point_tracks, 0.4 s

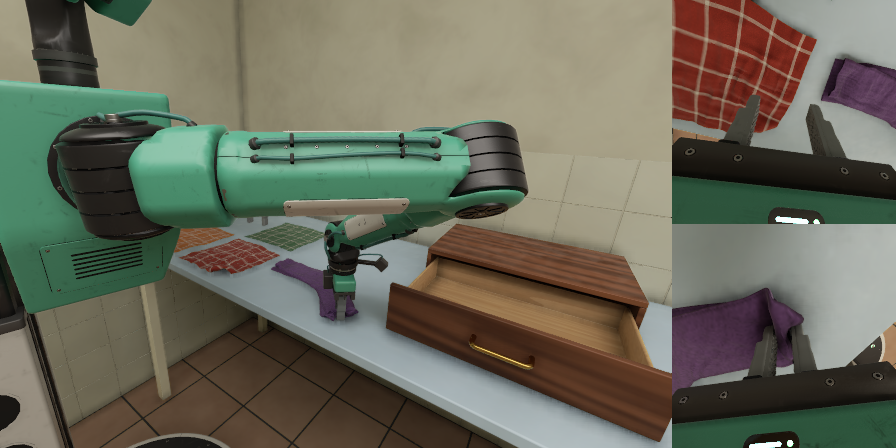R 10 220 782, -5 93 36, 11 36 -92, 16. L -261 -13 1041, -3 95 31, 89 16 -42, 51. Base. Camera 462, 4 -95 -31
0: (341.6, 268.8, 0.739)
1: (338.1, 306.7, 0.799)
2: (339.9, 315.6, 0.766)
10: (254.8, 183.4, 1.004)
11: (265.1, 220.9, 1.027)
12: (248.3, 217.5, 1.056)
base: (0.000, 0.000, 0.000)

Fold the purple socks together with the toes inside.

0: (340.8, 268.9, 0.751)
1: (337.7, 307.9, 0.804)
2: (338.9, 313.7, 0.782)
10: (255.0, 183.4, 1.005)
11: (265.2, 220.8, 1.027)
12: (248.4, 217.5, 1.056)
